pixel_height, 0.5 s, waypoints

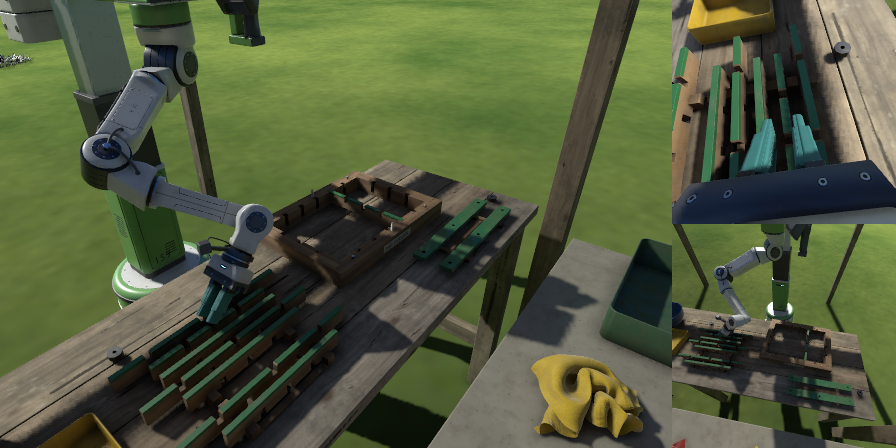R -291 668 711, -44 71 -55, -78 -1 62, 24. Base. Camera 748, -1 53 85, 100 2 0

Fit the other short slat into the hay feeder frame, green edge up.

R210324046499501499500 B500500500
